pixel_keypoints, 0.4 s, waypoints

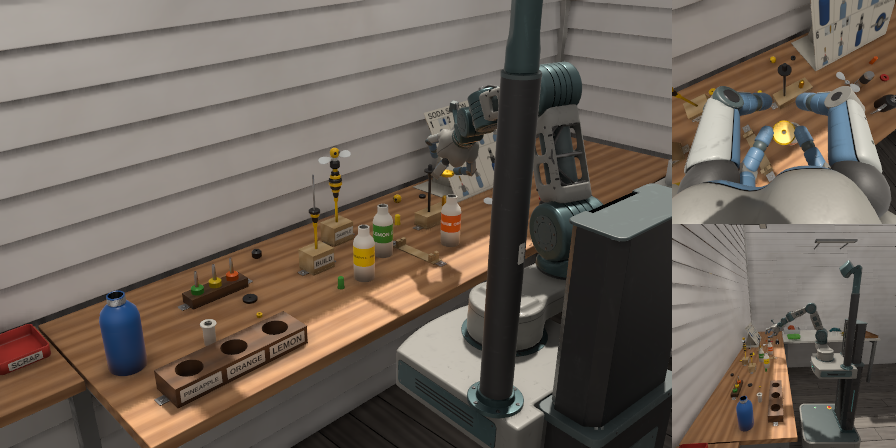R 291 -164 1836, -11 28 95, 79 61 -9, 50, tips 0 -34 158, 34 0 157, 0 35 158, -35 0 158. Base. Camera 859, -3 -91 -41

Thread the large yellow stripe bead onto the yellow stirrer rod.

R590369481563388477583408482t500500500i500500500m500496498r504500499 B500500500
